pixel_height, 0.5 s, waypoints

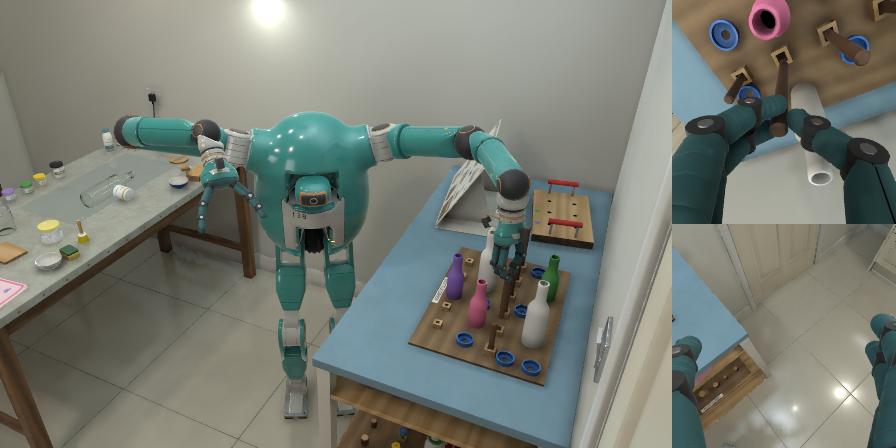R -255 689 1176, 31 65 -70, -91 0 -41, 126, tips 0 -75 146, 12 74 147, -12 74 147. L 416 834 1149, 7 99 -10, 82 0 57, 2, tips 0 10 145, 12 -6 146, -12 -12 147. Base. Camera 1037, -1 51 86, 100 1 0

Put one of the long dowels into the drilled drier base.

R231218348t500500500i500500500m500500500 L528233293481475512498t500495498i500502500m500505499 B500500500
